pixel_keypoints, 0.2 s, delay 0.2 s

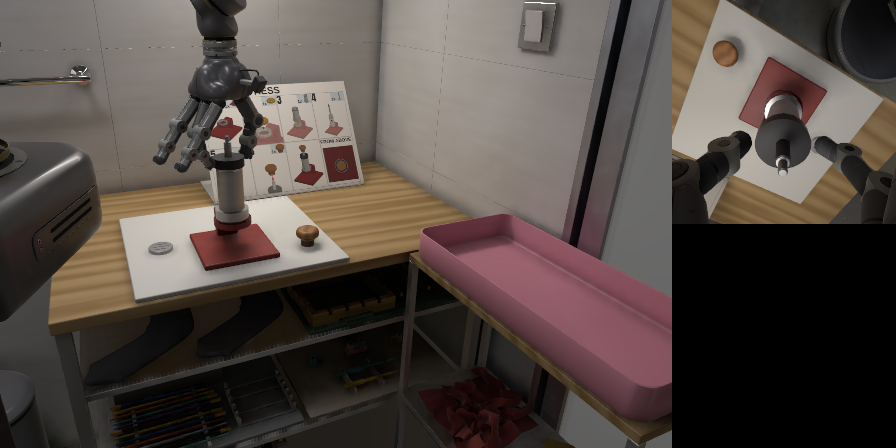R -205 -134 1000, -1 92 40, -63 30 -71, 67, tips 0 -47 176, 30 123 158, 0 43 178, -30 125 157. Base. Camera 497, 2 -92 -40

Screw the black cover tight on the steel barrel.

R387297501408387499375400502t500504500i500501499m500496500r500499501 B500500500
